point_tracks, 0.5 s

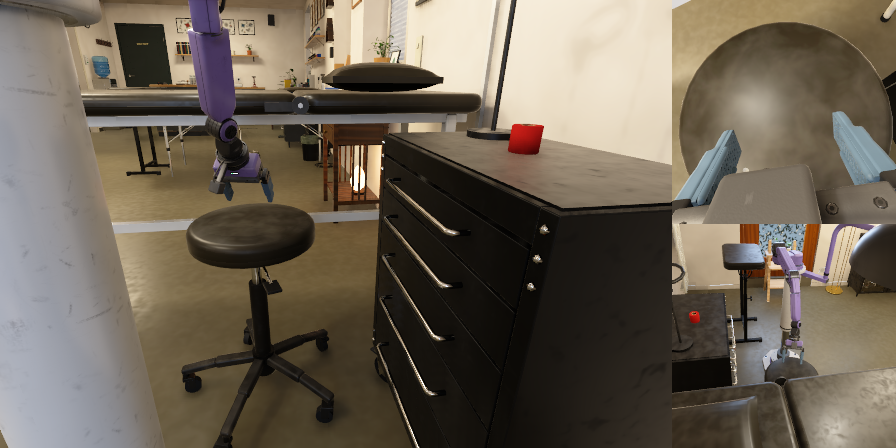R -215 -74 896, 6 55 83, 99 4 -10, 94. Camera 346, 0 -93 -37
0: (234.8, 159.9, 0.796)
1: (226.7, 192.7, 0.902)
2: (271.1, 194.3, 0.890)

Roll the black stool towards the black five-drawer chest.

0: (233.4, 149.4, 0.779)
1: (225.3, 184.4, 0.884)
2: (270.6, 185.8, 0.873)
